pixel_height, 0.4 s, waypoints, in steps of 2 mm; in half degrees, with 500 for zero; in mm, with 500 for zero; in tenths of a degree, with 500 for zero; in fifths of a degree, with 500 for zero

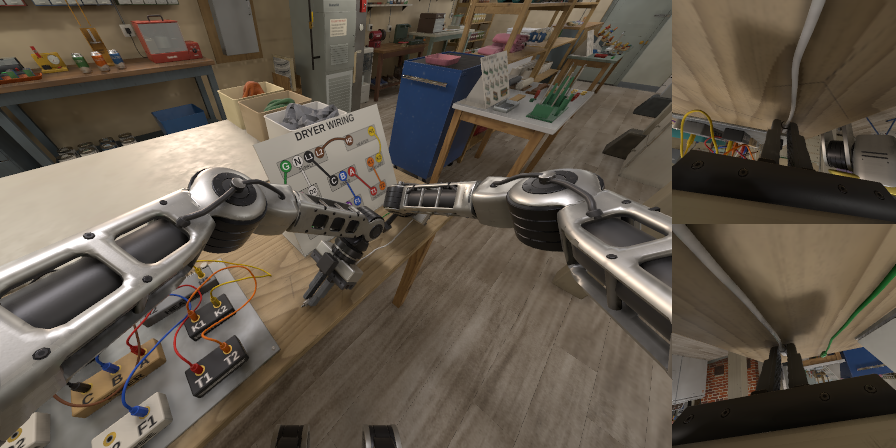R 265 479 528, 56 66 50, -67 0 75, 10. L -55 478 243, -58 66 -47, 63 0 -77, 10. Base. Head 0 45. Camera 1295, 0 71 71, 100 0 0

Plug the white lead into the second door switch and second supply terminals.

R432168490488500514490 L308250489524500471490 B500500500
